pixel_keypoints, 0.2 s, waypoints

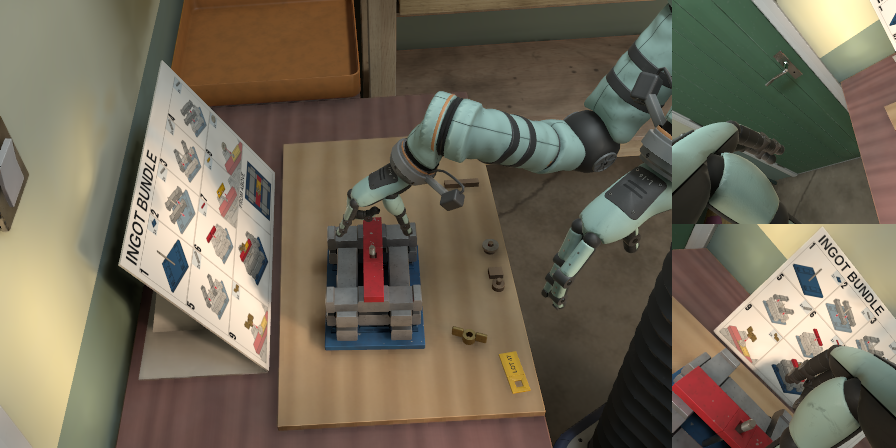R 52 8 1064, 4 67 74, -100 2 4, 57, tips 13 -9 104, 14 86 105, 5 37 68. L 239 40 705, 6 67 74, 84 -43 33, 81, tips 13 10 103, 18 -89 104, 3 -90 105. Base. Camera 962, -5 -67 -74

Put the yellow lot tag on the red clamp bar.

R535416500565507500506508500t500498500i500503499m500499495 L783424500793528500714600500 B500500500
